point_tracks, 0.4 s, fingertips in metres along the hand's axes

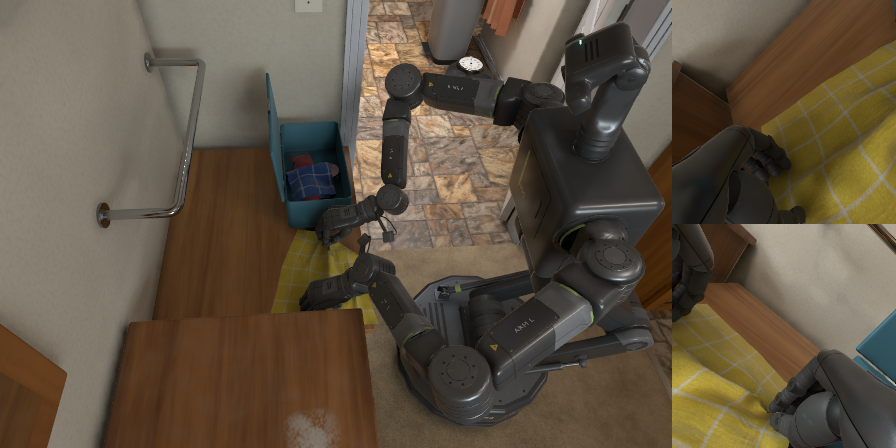R -28 49 1205, -40 59 71, -91 -15 -39, 0, tips 14 37 125, 22 48 125, 3 49 125, -13 47 122, -28 49 110. L -30 202 1103, -4 62 79, 100 6 0, 42, tips 15 -18 124, 21 -75 125, 4 -75 125, -13 -76 121, -28 -78 109. Base. Camera 1021, 3 -60 -80
0: (342.9, 214.6, 1.120)
1: (328.1, 241.5, 1.208)
2: (321.4, 240.5, 1.201)
3 thumb: (0.014, 0.037, 0.125)
4 index: (0.022, 0.048, 0.125)
5 middle: (0.003, 0.049, 0.125)
6 ring: (-0.013, 0.047, 0.122)
7 little: (-0.028, 0.049, 0.110)
10: (323.7, 279.4, 1.008)
11: (335.2, 304.9, 1.103)
12: (310.4, 303.4, 1.103)
13 thumb: (0.015, -0.018, 0.124)
14 index: (0.021, -0.075, 0.125)
15 middle: (0.004, -0.075, 0.125)
16 ring: (-0.013, -0.076, 0.121)
17 little: (-0.028, -0.078, 0.109)
base: (0.000, 0.000, 0.000)

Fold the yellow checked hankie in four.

3 thumb: (0.018, 0.065, 0.113)
4 index: (0.019, 0.034, 0.118)
5 middle: (0.005, 0.042, 0.122)
6 ring: (-0.013, 0.048, 0.122)
10: (323.6, 280.3, 1.011)
11: (335.1, 305.7, 1.105)
12: (310.3, 304.2, 1.105)
